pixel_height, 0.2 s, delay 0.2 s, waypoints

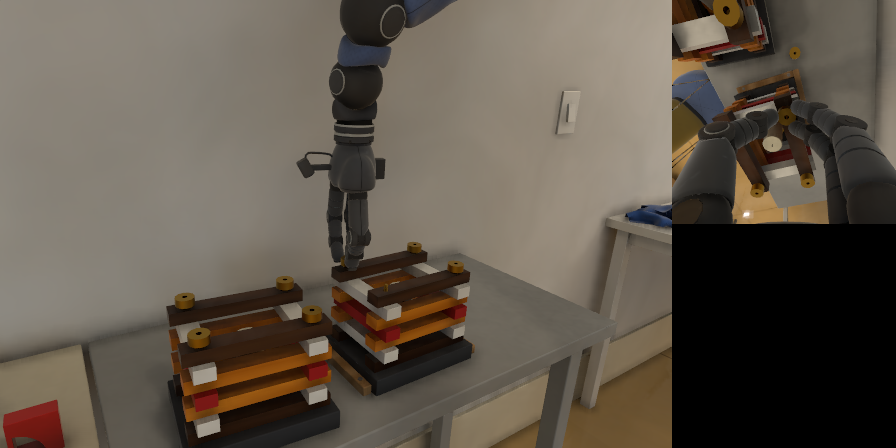R 28 277 707, 0 100 0, -20 0 98, 14, tips 0 -19 176, 15 18 178, -15 18 178. Base. Camera 456, 1 31 95, 100 -2 0

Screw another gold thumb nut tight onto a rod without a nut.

R347252179500582500487t500512495i500488495m500489496 B500500500
